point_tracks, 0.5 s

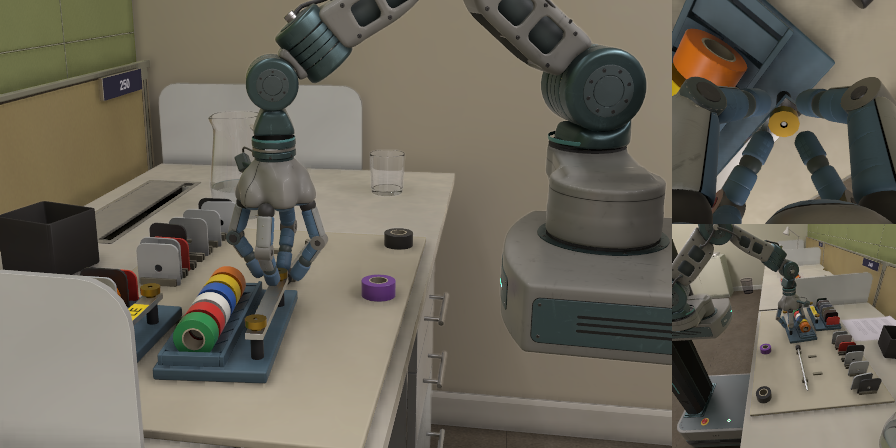R -82 62 1174, 1 96 29, 98 5 -21, 36, tips 0 -27 157, 27 0 157, 0 27 157, -27 0 157. Base. Camera 480, -1 -96 -29
0: (274.2, 184.2, 1.140)
1: (258.1, 265.2, 1.180)
2: (296.1, 267.7, 1.169)
3: (0.000, -0.027, 0.157)
4: (0.027, 0.000, 0.157)
5: (0.000, 0.027, 0.157)
6: (-0.027, 0.000, 0.157)
base: (0.000, 0.000, 0.000)

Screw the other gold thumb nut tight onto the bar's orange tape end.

0: (274.2, 184.2, 1.140)
1: (262.8, 265.6, 1.179)
2: (291.1, 267.4, 1.170)
3: (0.000, -0.020, 0.158)
4: (0.020, 0.000, 0.158)
5: (0.000, 0.019, 0.158)
6: (-0.019, 0.000, 0.158)
